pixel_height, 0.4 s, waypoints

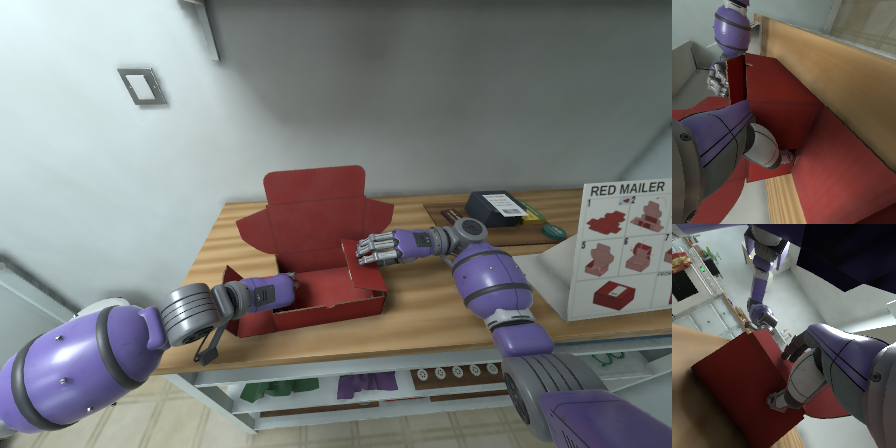R 81 397 339, -80 59 12, -58 -71 -40, 63, tips 16 10 124, 21 86 125, 4 90 125, -12 86 122. L -129 465 313, -8 70 71, -99 2 -13, 0, tips 15 -39 124, 21 -54 125, 4 -53 125, -12 -51 121. Base. Head -4 40. Camera 489, 0 64 77, 100 0 0

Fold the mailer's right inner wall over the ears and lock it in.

R370261087507502497488t500507500i500495500m500494500r500494500 L281289018502500500500t499490497i500507497m500502499r499501500
